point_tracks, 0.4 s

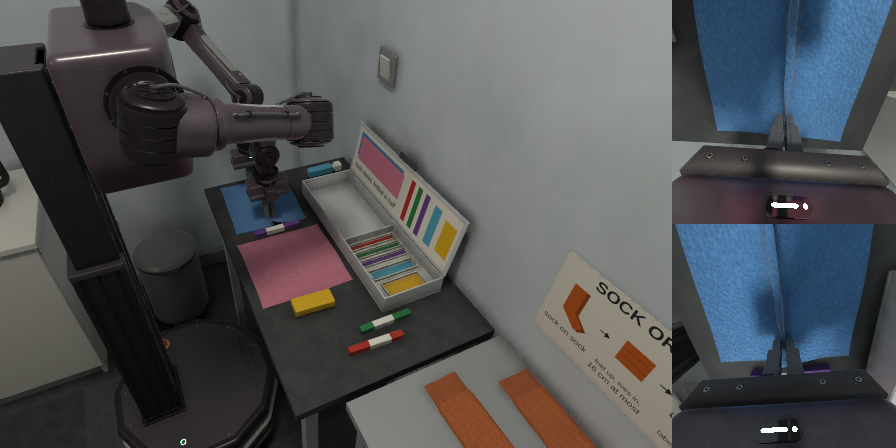R -196 -31 1292, -3 76 65, 91 -24 33, 6. L -268 -134 1408, -2 76 65, -91 25 -32, 3. Base. Camera 847, 3 -76 -65
0: (265.6, 178.9, 1.214)
1: (264.2, 213.5, 1.288)
2: (272.8, 211.4, 1.296)
10: (247.7, 148.7, 1.330)
11: (248.2, 182.0, 1.404)
12: (255.1, 180.5, 1.412)
base: (0.000, 0.000, 0.000)

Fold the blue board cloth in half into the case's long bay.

0: (264.7, 175.0, 1.204)
1: (263.5, 210.0, 1.279)
2: (271.9, 208.0, 1.287)
10: (246.9, 145.0, 1.320)
11: (247.0, 178.7, 1.394)
12: (254.8, 177.0, 1.402)
